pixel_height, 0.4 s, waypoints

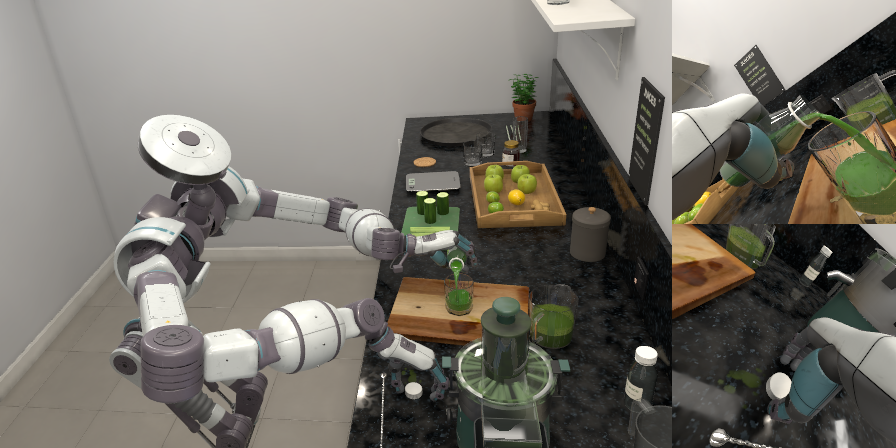R 82 1071 1092, 0 100 0, 97 0 -25, 64, tips 21 16 153, 30 100 155, 6 100 154. L 282 983 1483, 69 73 -1, -73 69 1, 5, tips 21 -41 152, 29 -72 153, 6 -62 153. Camera 1091, -5 48 88, 99 11 0

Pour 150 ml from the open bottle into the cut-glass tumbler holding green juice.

R416388019500500500501t500500500i501500500m500500500 L467263110504500499495t502489497i501504499m500500500
